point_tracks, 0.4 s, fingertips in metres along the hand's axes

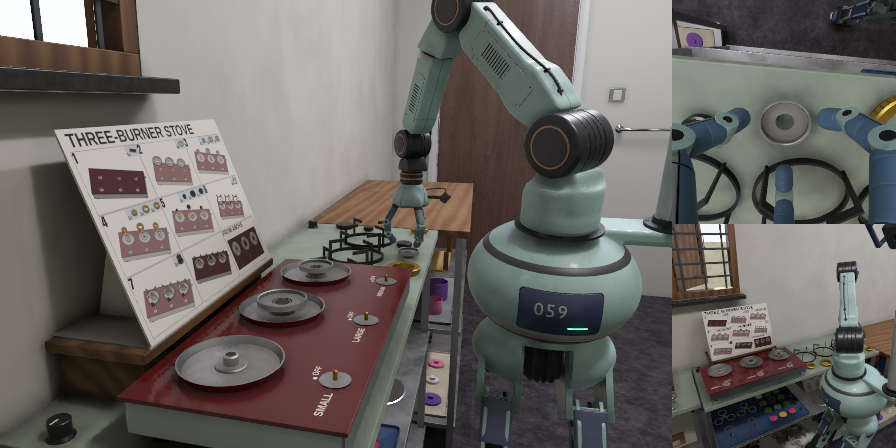R 195 39 1408, 0 97 23, -64 17 -75, 67, tips 0 -42 146, 36 21 146, -36 21 146. Base. Camera 408, 0 -97 -23
0: (409.8, 193.3, 1.381)
1: (416.7, 234.6, 1.441)
2: (399.2, 241.0, 1.376)
3 thumb: (0.000, -0.042, 0.146)
4 index: (0.036, 0.021, 0.146)
5 middle: (-0.036, 0.021, 0.146)
base: (0.000, 0.000, 0.000)

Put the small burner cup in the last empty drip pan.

0: (409.6, 201.0, 1.385)
1: (416.4, 241.9, 1.445)
2: (399.2, 248.5, 1.381)
3 thumb: (0.000, -0.040, 0.146)
4 index: (0.034, 0.020, 0.146)
5 middle: (-0.034, 0.020, 0.146)
